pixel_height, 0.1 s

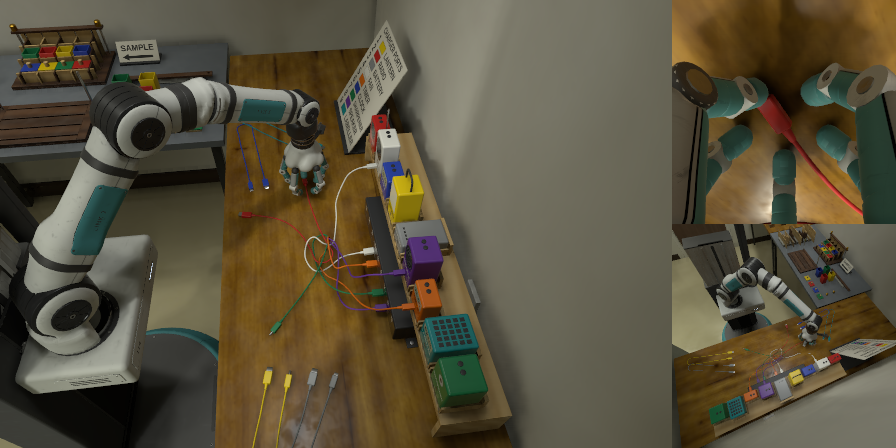R -76 890 859, 0 100 2, 17 2 -99, 48, tips 0 -31 146, 30 -10 146, 19 26 147, -19 26 146, -30 -9 147. Base. Camera 906, 1 78 63, 100 -1 0

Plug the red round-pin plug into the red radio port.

R304183011499500500494t500502501i497501500m497497500r502497500l505501500 B500500500
